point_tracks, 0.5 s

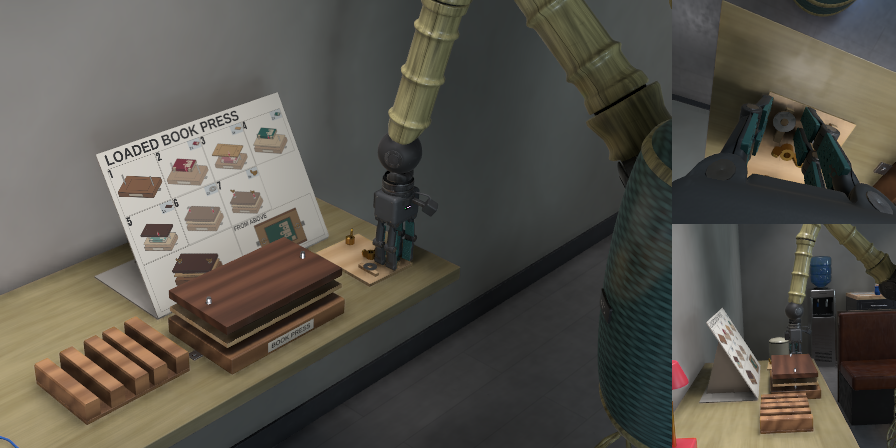R 119 60 2186, -2 87 48, -67 35 -66, 40. Camera 1139, 3 -87 -49
0: (396.0, 200.6, 2.128)
1: (402.3, 247.2, 2.205)
2: (383.8, 257.8, 2.166)

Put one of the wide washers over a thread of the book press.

0: (396.0, 200.5, 2.127)
1: (396.5, 250.4, 2.192)
2: (389.6, 254.3, 2.178)
